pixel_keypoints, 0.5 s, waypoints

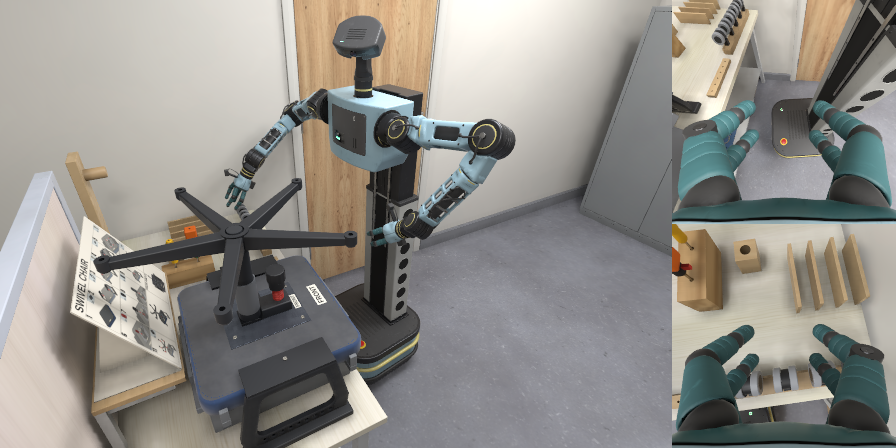R -458 -99 1683, -52 81 27, -32 -48 82, 60, tips 19 -39 131, 19 38 131, -19 38 131, -19 -38 131. L 154 39 1323, -40 16 90, 86 -28 43, 59, tips 19 38 131, 19 -37 131, -19 -37 131, -19 37 131. Base. Camera 1635, -2 -85 -52

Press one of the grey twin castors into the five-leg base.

R437448650419472621414460619t500499500i500502500m500501500r500499500 L562508500553509502533521499t500500500i500499500m500500500r500500500 B500500500
